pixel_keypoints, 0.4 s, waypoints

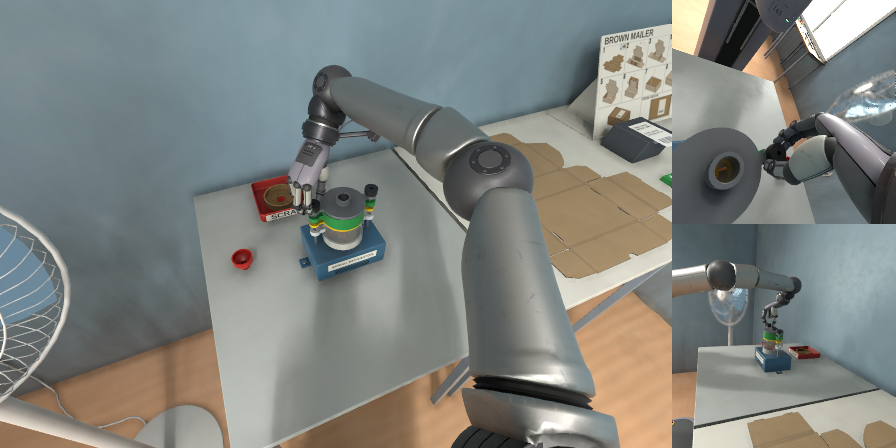R -42 -36 586, 0 67 74, -52 63 -57, 20, tips 13 22 104, 20 54 105, 6 54 105, -8 34 53. Base. Head -22 48. Camera 581, 0 -67 -74

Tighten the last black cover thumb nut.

R471388499483468483470471518t501518495i499491497m499489496r500500497 B500500500 E501500
